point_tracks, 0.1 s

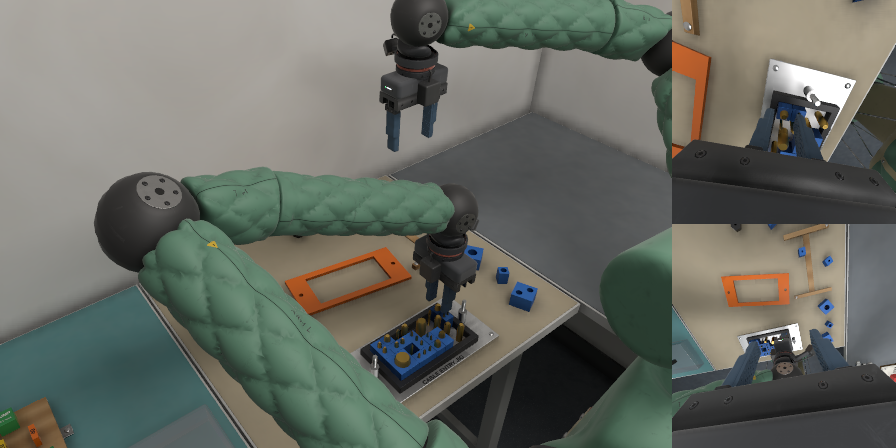R 131 -154 1031, 1 79 61, 80 -37 47, 70. L 193 142 1100, 1 79 61, 60 48 -64, 29. Camera 1653, -1 -79 -61
0: (414.2, 70.2, 0.958)
1: (390.1, 143.3, 1.010)
2: (428.2, 127.8, 1.052)
10: (444.7, 249.7, 1.027)
11: (447.4, 306.3, 1.085)
12: (428.9, 291.5, 1.116)

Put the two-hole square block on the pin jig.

0: (414.4, 70.4, 0.958)
1: (393.0, 142.4, 1.013)
2: (425.9, 129.0, 1.049)
10: (445.0, 249.6, 1.027)
11: (448.7, 307.2, 1.083)
12: (427.9, 290.5, 1.118)
